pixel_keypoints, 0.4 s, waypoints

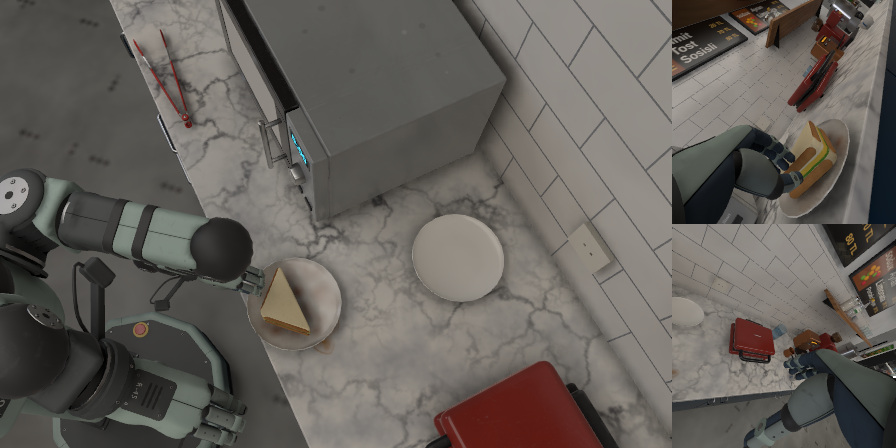R -146 177 606, -1 36 93, 95 30 -11, 81, tips 13 -10 103, 18 89 104, 3 90 105, -11 90 102. L -162 128 1145, 51 38 77, -84 3 54, 12, tips 13 -27 104, 18 -52 105, 3 -52 105, -10 -53 102. Camera 1181, 1 -36 -93

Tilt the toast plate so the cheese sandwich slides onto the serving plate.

R327737501314731501404780501 L371573533404602531419602529t500500500i500501500m500500500
